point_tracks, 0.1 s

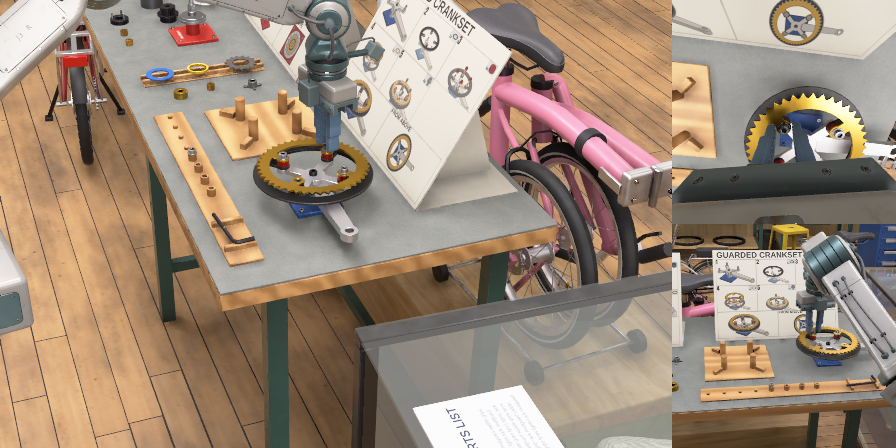R -14 -140 1861, 0 84 54, 53 46 -71, 22. Base. Camera 985, 1 -84 -54
0: (326.1, 72.7, 1.796)
1: (319.8, 133.8, 1.875)
2: (333.0, 143.9, 1.846)
base: (0.000, 0.000, 0.000)

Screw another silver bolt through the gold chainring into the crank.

0: (326.2, 73.0, 1.795)
1: (316.6, 135.1, 1.872)
2: (335.9, 142.8, 1.849)
